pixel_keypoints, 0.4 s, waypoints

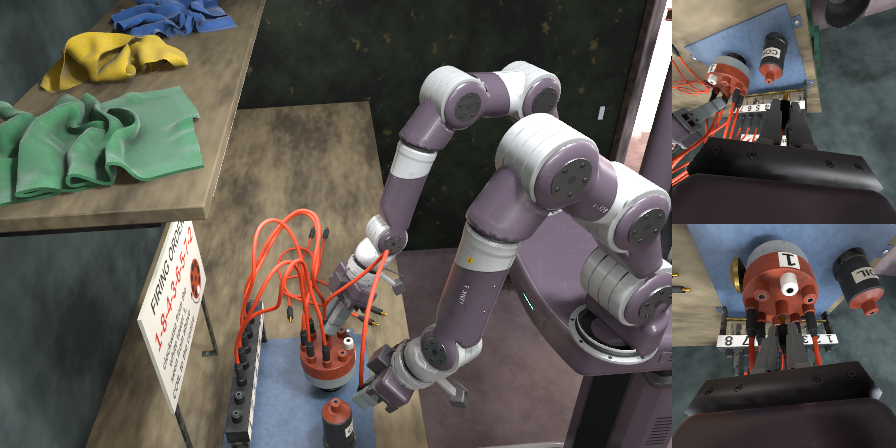R -15 201 1158, -49 81 32, 38 53 -76, 13. L 48 275 941, -47 52 71, -47 53 -70, 14. Base. Camera 1831, -6 -81 -58

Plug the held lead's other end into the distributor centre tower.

R522591509491655505494664514 L570715500526759505531745495 B500500500
